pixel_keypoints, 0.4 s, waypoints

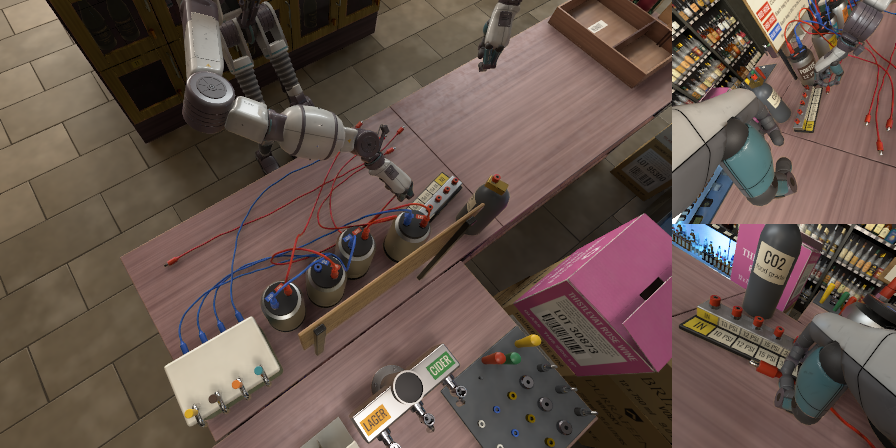R 212 -102 1290, 16 39 91, 71 59 -38, 0, tips 24 47 133, 27 66 137, 9 56 77. L 457 -507 1189, -4 40 91, 11 -91 41, 11, tips 24 -36 133, 26 -80 135, 9 -55 93. Base. Camera 1184, 4 -40 -91

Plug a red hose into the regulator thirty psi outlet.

R560426489557449491565456488t501509496i502490494m500500501 L659209500643256498643262501t500500500i500500500m499500499 B500500500
